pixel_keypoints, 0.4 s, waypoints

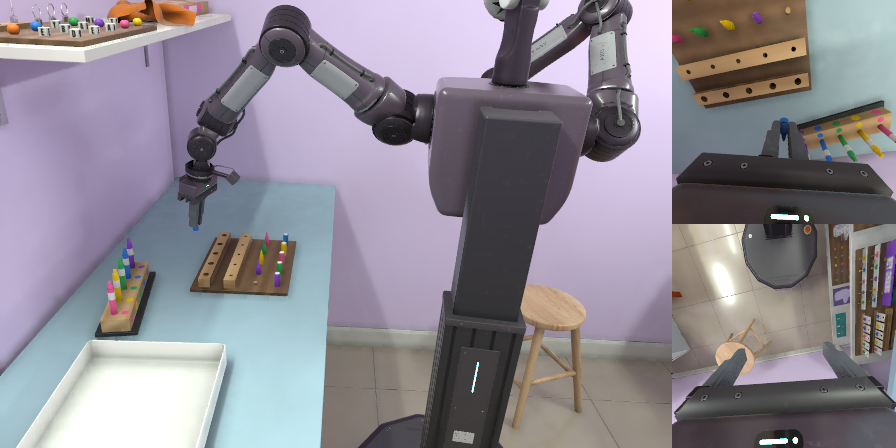R 396 -130 1499, -5 91 41, -99 -10 11, 110. L -357 -8 1322, -19 87 45, -28 39 -88, 11. Base. Camera 730, 5 -91 -42

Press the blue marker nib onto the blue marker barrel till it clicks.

R642371500658435500612428500 L295422443292493445295488439 B500500500
